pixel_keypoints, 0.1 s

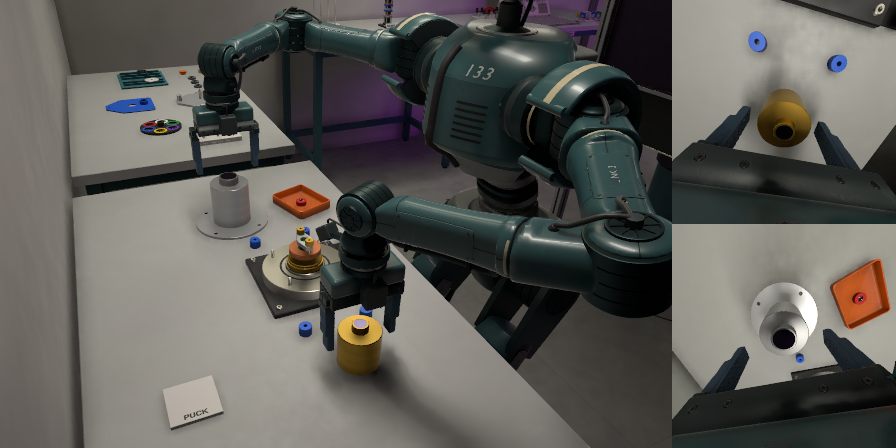R -224 -125 1092, -2 86 50, 91 -19 37, 104. L 35 160 785, -2 86 51, 91 -19 36, 90. Base. Camera 593, 2 -86 -51

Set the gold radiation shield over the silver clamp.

R386324500 L526570508555652507489682507
